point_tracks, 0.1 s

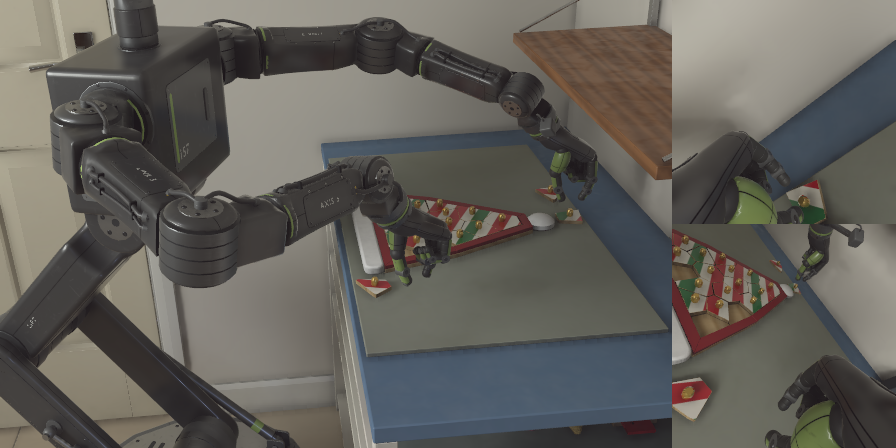R 126 77 1368, 5 89 44, 82 -29 50, 12, tips 15 28 124, 15 66 126, 7 43 74, -10 40 66, -21 39 59. L 443 -56 1646, 3 90 44, -100 7 -7, 12, tips 15 -28 124, 15 -66 125, 6 -44 74, -10 -40 66, -21 -40 59. Base. Camera 757, -4 -90 -44
0: (415.3, 202.7, 1.315)
1: (408.0, 275.6, 1.360)
2: (423.8, 269.1, 1.376)
3: (0.015, 0.028, 0.124)
4: (0.015, 0.066, 0.126)
5: (0.007, 0.043, 0.074)
6: (-0.010, 0.040, 0.066)
7: (-0.021, 0.039, 0.059)
10: (576.6, 133.0, 1.594)
11: (562.5, 193.9, 1.645)
12: (579.2, 192.7, 1.647)
13: (0.015, -0.028, 0.124)
14: (0.015, -0.066, 0.125)
15: (0.006, -0.044, 0.074)
16: (-0.010, -0.040, 0.066)
17: (-0.021, -0.040, 0.059)
base: (0.000, 0.000, 0.000)

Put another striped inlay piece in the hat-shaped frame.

0: (415.1, 202.6, 1.315)
1: (407.8, 275.5, 1.360)
2: (423.6, 268.9, 1.376)
3: (0.015, 0.027, 0.124)
4: (0.015, 0.066, 0.125)
5: (0.007, 0.044, 0.074)
10: (576.1, 134.9, 1.595)
11: (562.3, 195.7, 1.647)
12: (579.1, 194.5, 1.649)
13: (0.015, -0.027, 0.125)
14: (0.015, -0.067, 0.125)
15: (0.006, -0.044, 0.073)
